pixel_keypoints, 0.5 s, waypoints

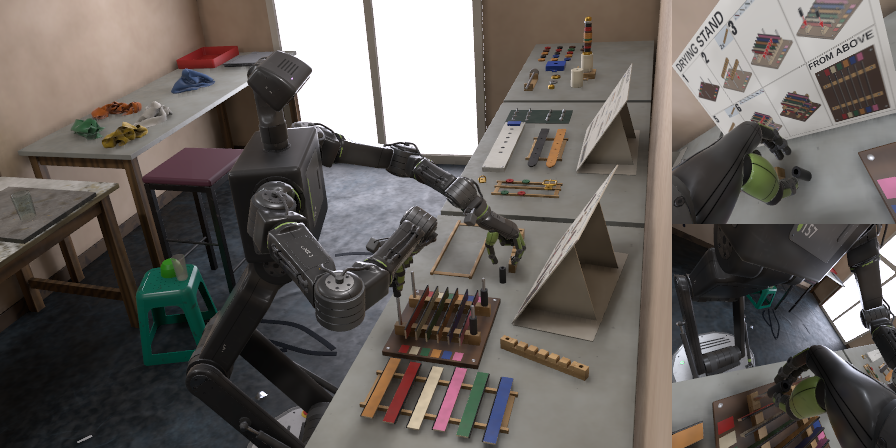R 143 140 1658, 12 89 45, -38 -38 84, 9, tips 15 36 125, 24 61 126, 6 60 125, -10 42 56, -22 42 51. L 447 94 1867, 13 88 45, -98 5 17, 33, tips 15 -23 125, 24 -70 125, 7 -71 126, -10 -40 66, -22 -39 59. Base. Camera 1051, -13 -88 -45

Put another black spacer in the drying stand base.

R558522504562591507558586502t501512497i499493498m500495499r500500500l501498501 Lt500500500i500500500m500500500r500500500l500500499 B500500500
